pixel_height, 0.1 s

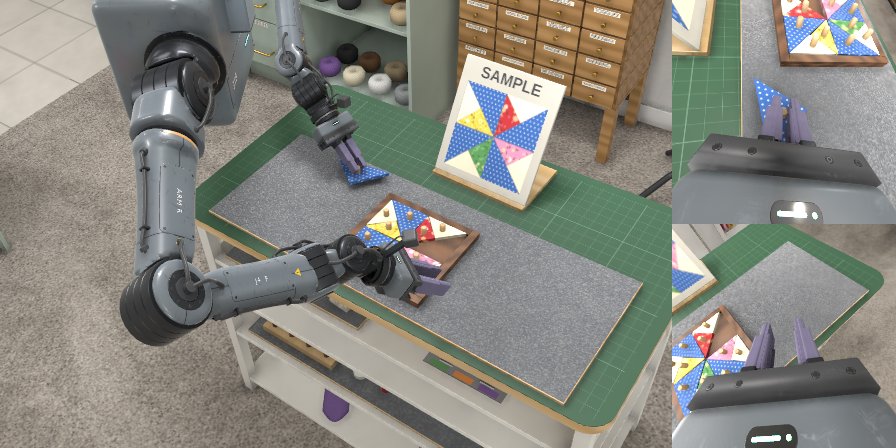R 88 1063 915, 76 60 24, 30 0 -95, 30. L -54 1166 1372, 49 61 -62, -79 0 -62, 11. Base. Camera 1217, -6 70 71, 100 9 0

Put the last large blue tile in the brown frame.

R436279154 L359158079500497500489 B500500500
